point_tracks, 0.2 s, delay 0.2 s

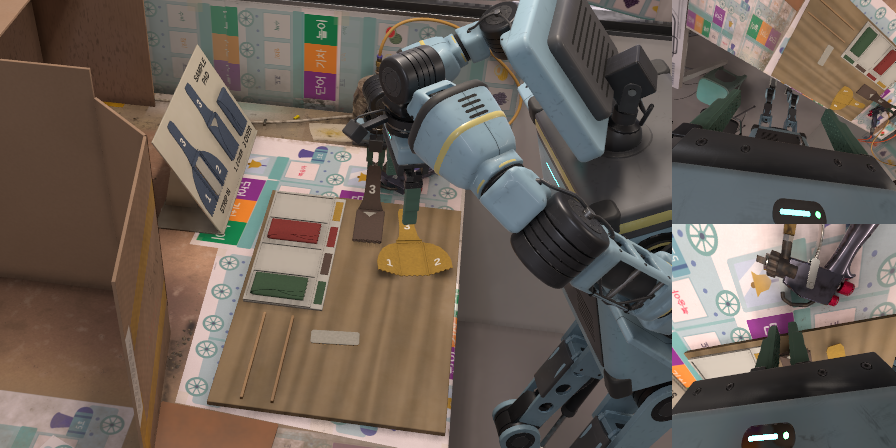R 94 -141 2317, -3 71 70, 99 11 -7, 13. L 100 -50 1481, -3 76 65, -16 -65 74, 110. Base. Camera 2251, 3 -76 -65
0: (377.0, 124.9, 2.233)
1: (367.2, 163.5, 2.319)
2: (381.1, 165.0, 2.316)
10: (406.1, 125.8, 1.402)
11: (391.6, 164.7, 1.529)
12: (409.4, 217.7, 1.432)
base: (0.000, 0.000, 0.000)

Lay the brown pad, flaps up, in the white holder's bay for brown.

0: (376.8, 122.9, 2.239)
1: (366.8, 163.5, 2.318)
2: (380.7, 164.9, 2.316)
10: (406.1, 125.8, 1.402)
11: (391.6, 164.7, 1.529)
12: (409.3, 217.7, 1.432)
